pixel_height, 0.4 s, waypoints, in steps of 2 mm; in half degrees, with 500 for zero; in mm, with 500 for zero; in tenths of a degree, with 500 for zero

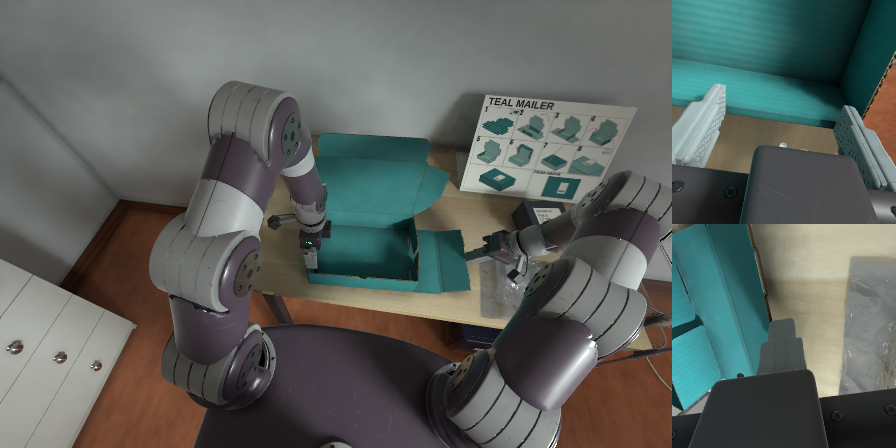R 380 754 385, -49 85 19, 86 51 -8, 0. L -60 703 390, -1 100 0, -9 0 -100, 94. Base. Camera 1531, 0 83 55, 100 0 0

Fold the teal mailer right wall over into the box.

R470256388500500498500 L313246414501500500500 B500501500
